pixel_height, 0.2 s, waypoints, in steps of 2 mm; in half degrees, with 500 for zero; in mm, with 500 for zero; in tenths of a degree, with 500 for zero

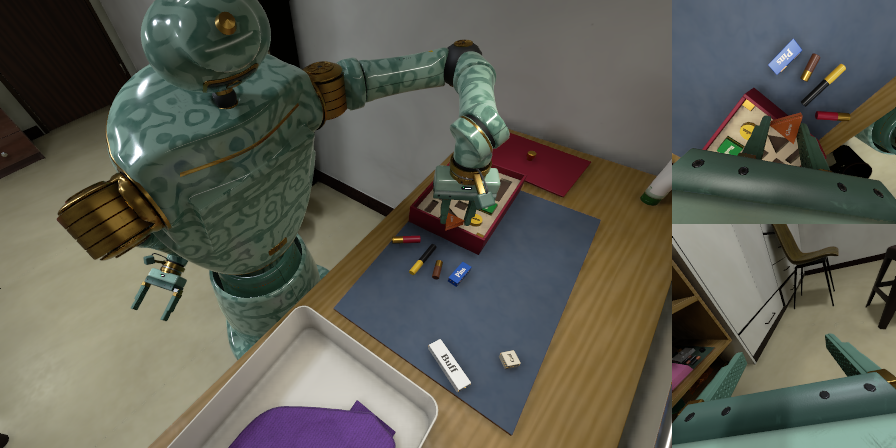R -639 870 470, -33 28 -90, -93 4 36, 110. L 206 536 476, 0 100 0, -98 0 19, 37. Base. Camera 1367, -7 74 66, 100 9 0

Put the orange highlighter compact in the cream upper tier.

L455209418500518500494 B500500500
